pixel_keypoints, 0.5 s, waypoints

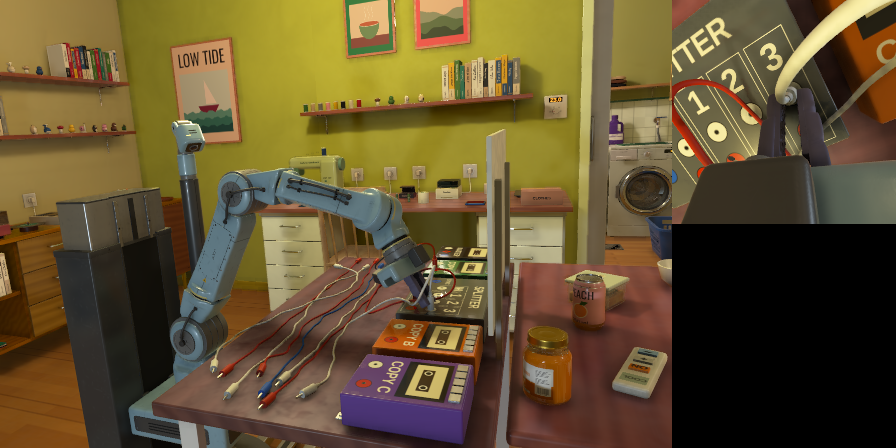R 175 142 942, 49 85 -20, -63 19 -76, 11. Base. Camera 392, -7 -98 -19

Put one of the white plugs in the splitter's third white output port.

R558527500596602506584613493
